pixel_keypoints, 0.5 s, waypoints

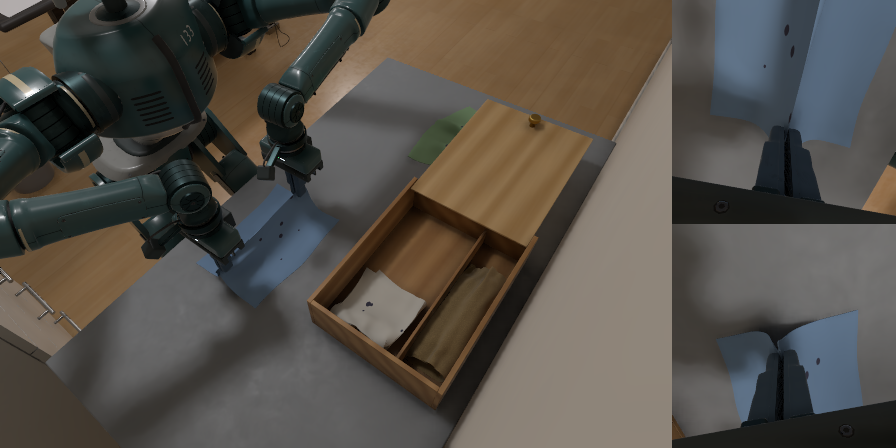R -202 69 801, 6 59 81, -80 -46 39, 3. L -76 -71 894, 7 59 81, -80 -45 39, 3. Base. Camera 739, -6 -59 -80

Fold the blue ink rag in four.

R358471465385541468373528471 L446354469450420474462429471
